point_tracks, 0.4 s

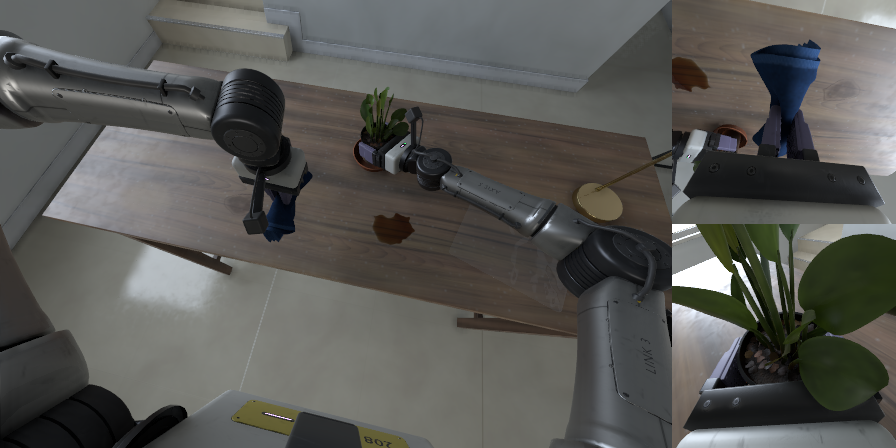R 105 -219 625, -66 -56 50, 73 -64 25, 83. L -98 -60 437, 0 36 93, -97 -24 9, 12. Base. Camera 572, 0 -36 -93
0: (413.0, 159.0, 0.565)
1: (361.5, 150.3, 0.612)
2: (388.5, 128.6, 0.637)
10: (262.9, 147.0, 0.325)
11: (273.3, 188.2, 0.438)
12: (289.6, 192.1, 0.435)
base: (0.000, 0.000, 0.000)

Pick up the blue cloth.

0: (413.2, 159.5, 0.567)
1: (360.2, 152.0, 0.613)
2: (390.1, 128.0, 0.640)
10: (262.9, 147.0, 0.325)
11: (274.5, 188.5, 0.438)
12: (288.5, 191.8, 0.435)
